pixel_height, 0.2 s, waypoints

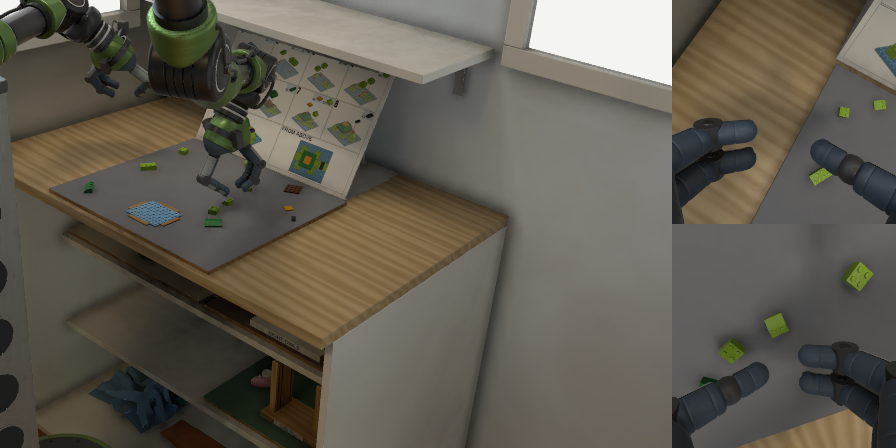R -132 736 1515, 15 99 0, 77 -12 62, 21, tips 0 -20 130, 12 19 131, -12 18 131. L -374 636 1729, 12 87 49, 97 0 -23, 38, tips 0 28 129, 12 -27 130, -12 -27 130. Base. Camera 779, 4 46 89, 100 -8 0

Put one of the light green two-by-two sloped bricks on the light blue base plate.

R231195031494510499501t500500500i500500500m500500500 L126093143500500500501t500500500i500501500m500501500
